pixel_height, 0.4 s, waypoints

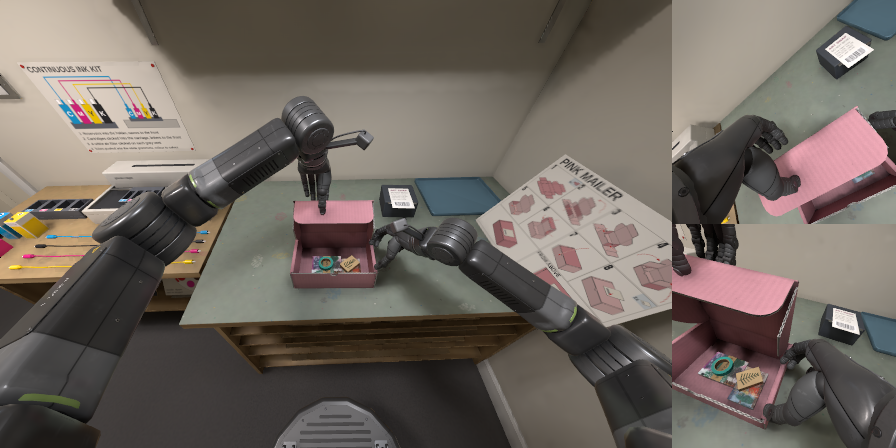R 112 488 383, -48 88 -2, -1 1 100, 66, tips 18 6 124, 24 87 125, 6 87 125, -10 40 66, -21 39 60. L -33 362 445, 0 97 -24, 1 -24 -97, 50, tips 15 -14 124, 21 -79 125, 4 -79 126, -13 -79 122, -28 -81 109. Base. Head -1 42. Camera 577, 0 70 71, 100 0 0

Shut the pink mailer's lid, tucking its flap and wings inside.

R375255079502500499499t492501500i500500500m500500500r500499499l501499499 L322219185519500500499t499498501i500500500m500500500r500500500l500500500 B500500500 E499500
